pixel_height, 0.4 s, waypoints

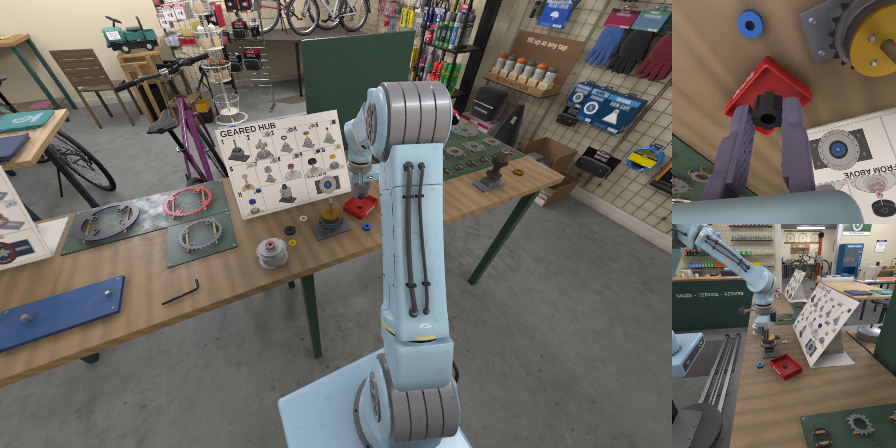R 66 505 638, 0 100 0, -97 0 -24, 22. Camera 640, 0 71 71, 100 0 0

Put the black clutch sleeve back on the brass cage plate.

R326189165500525500479
